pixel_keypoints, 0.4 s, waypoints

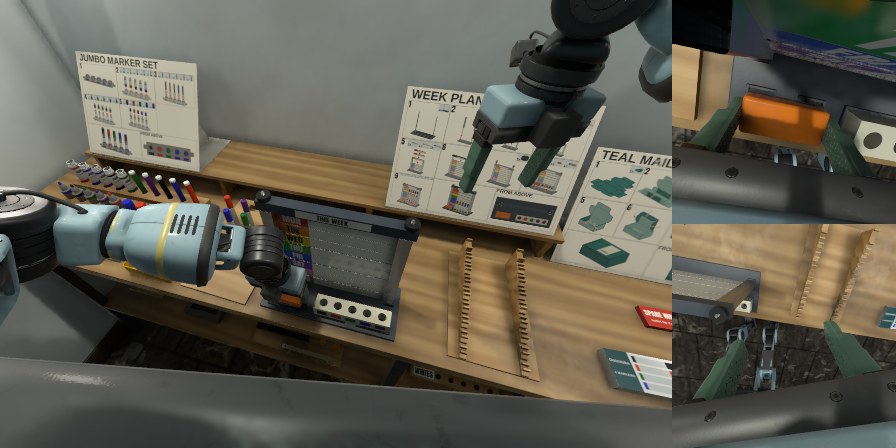R 226 -62 385, 1 67 74, 99 -11 9, 80. L -114 160 638, 4 54 84, 97 19 -17, 79. Base. Head 4 48. Camera 626, 0 -67 -74

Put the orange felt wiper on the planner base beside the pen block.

R707301500 L438572503468608505433595502 B500500500
